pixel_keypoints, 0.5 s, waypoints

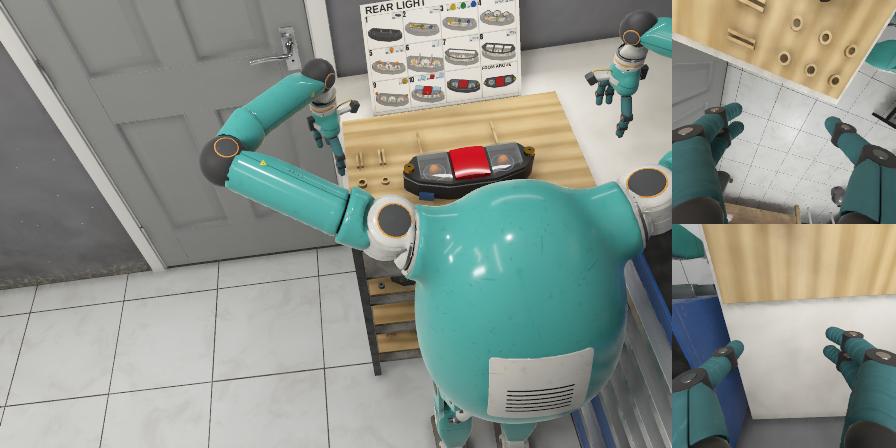R 642 -254 1430, 13 60 79, -7 -79 61, 90, tips 0 -54 146, 12 53 146, -12 53 147. L -9 -165 1467, 12 62 78, 38 69 -61, 92, tips 0 55 145, 12 -54 147, -12 -54 147. Base. Camera 2099, -12 -60 -79

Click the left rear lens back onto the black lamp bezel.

done
